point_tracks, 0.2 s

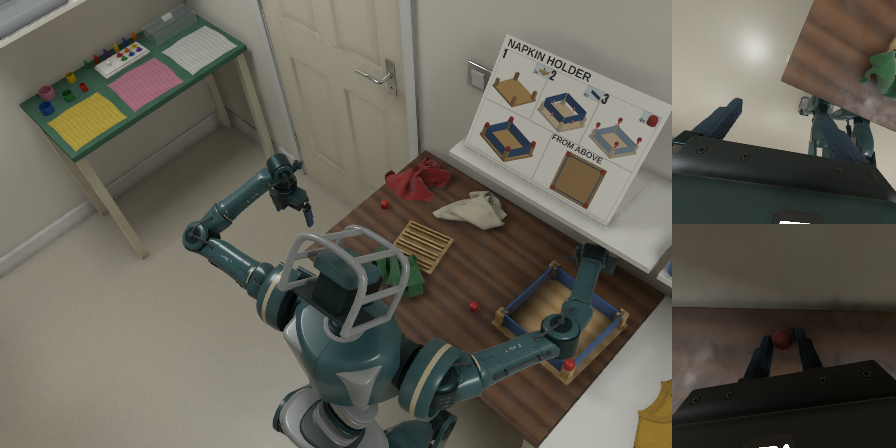R 760 116 1807, 40 16 90, 83 35 -43, 33. L -125 -28 1850, 14 61 78, 80 40 -45, 110. Base. Camera 2369, -14 -61 -78
0: (593.3, 258.4, 1.699)
1: (585.1, 259.3, 1.818)
2: (603.4, 266.0, 1.796)
10: (285.4, 187.5, 1.756)
11: (310.3, 222.2, 1.821)
12: (277.0, 205.2, 1.880)
base: (0.000, 0.000, 0.000)

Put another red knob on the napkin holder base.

0: (593.2, 258.2, 1.699)
1: (590.6, 261.2, 1.812)
2: (597.7, 263.9, 1.803)
